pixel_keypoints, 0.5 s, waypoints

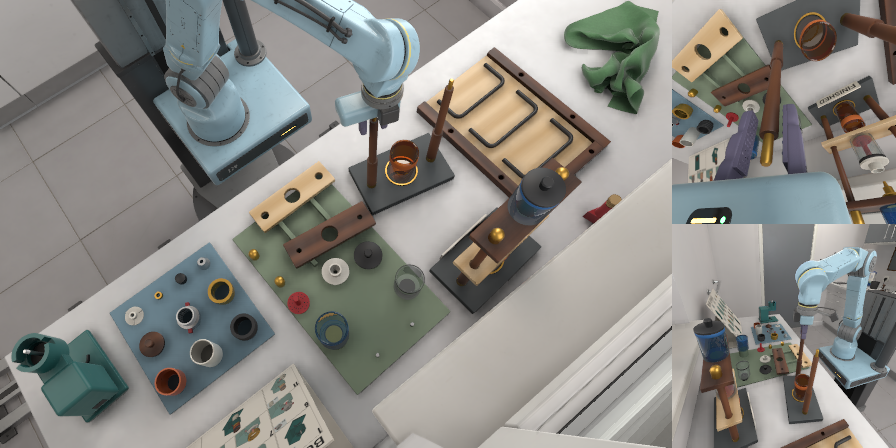R 81 -185 898, 5 35 93, 95 -31 6, 28. Base. Camera 1055, -5 -35 -93

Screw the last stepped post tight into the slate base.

R539282505536360496540324512
